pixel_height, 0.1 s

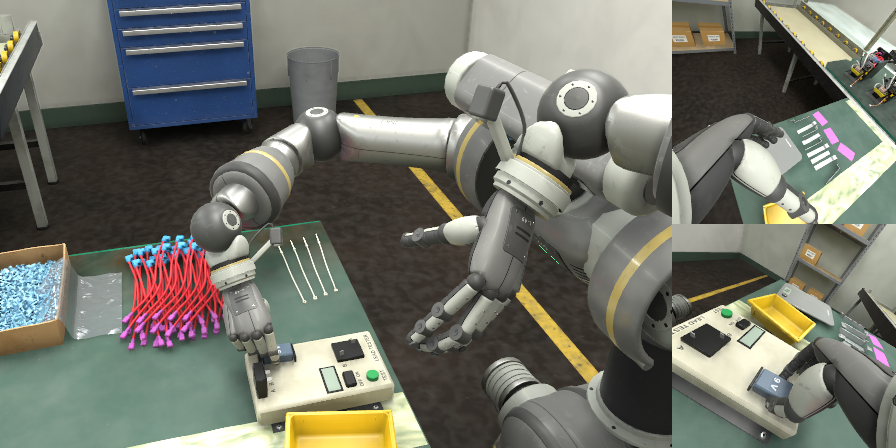R -95 656 728, 24 97 7, 26 1 -97, 12, tips 14 22 104, 13 55 105, 5 38 53, -8 36 47, -18 35 43. L 69 342 463, -73 63 27, -2 -42 91, 81, tips 13 10 103, 18 -89 104, 3 -89 105, -11 -90 102, -24 -88 86. Camera 706, 0 51 86, 100 0 0

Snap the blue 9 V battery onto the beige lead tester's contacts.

R272351049500500499488t501514496i502485495m500500500r500500500l500500500 L415286364
